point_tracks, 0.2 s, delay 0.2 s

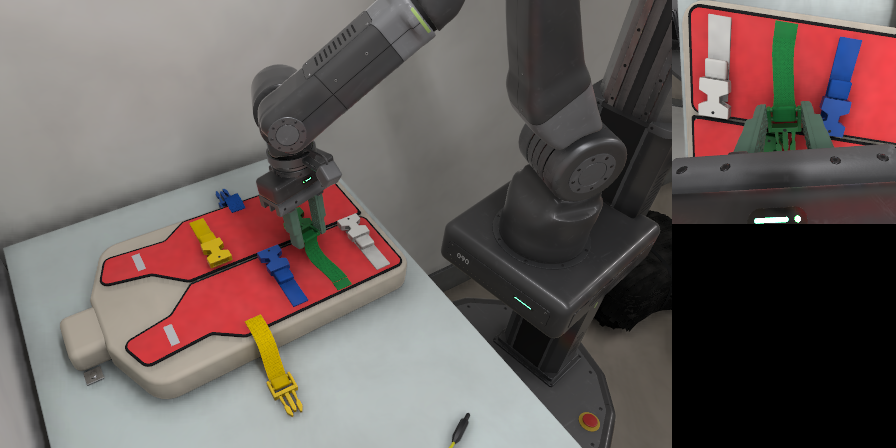R -43 13 909, 13 78 61, -72 50 -49, 35. Camera 746, 1 -71 -70
0: (293.6, 165.5, 0.836)
1: (320.1, 222.5, 0.922)
2: (293.7, 240.3, 0.896)

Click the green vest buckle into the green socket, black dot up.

0: (316.5, 183.1, 0.828)
1: (332.1, 238.1, 0.919)
2: (307.2, 249.3, 0.902)
